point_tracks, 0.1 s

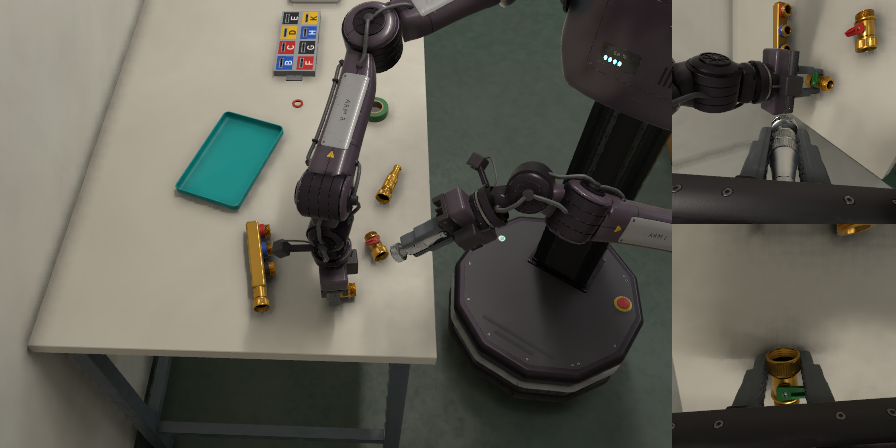R -5 126 1234, 2 59 81, -8 -80 59, 31. L 127 33 1072, -78 42 46, 62 42 66, 24. Camera 1902, -4 -57 -82
0: (330.6, 254.8, 1.137)
1: (333.4, 301.9, 1.219)
2: (331.2, 278.4, 1.249)
10: (477.8, 211.7, 1.016)
11: (420.4, 248.8, 1.086)
12: (405.6, 237.8, 1.057)

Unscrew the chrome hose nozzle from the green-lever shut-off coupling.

0: (330.5, 255.3, 1.138)
1: (333.9, 308.0, 1.213)
2: (330.6, 273.5, 1.257)
10: (477.7, 211.8, 1.016)
11: (416.4, 246.0, 1.078)
12: (409.6, 241.0, 1.065)
